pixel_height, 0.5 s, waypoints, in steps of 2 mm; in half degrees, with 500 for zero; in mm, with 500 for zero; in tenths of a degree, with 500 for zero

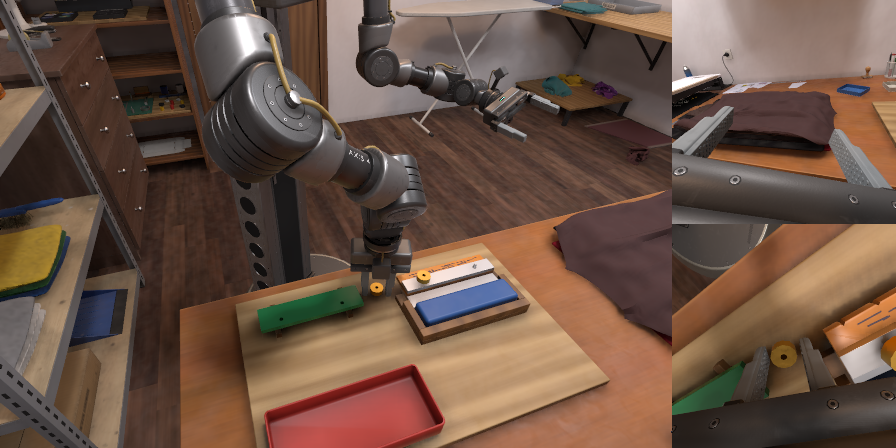R 80 586 501, 0 100 0, 100 0 -4, 36. L 498 396 871, 59 7 -81, -77 37 -52, 110. Base. Camera 1364, 0 64 77, 100 0 0

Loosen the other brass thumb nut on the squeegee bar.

R384269417500620500500 L537122484 B500500500
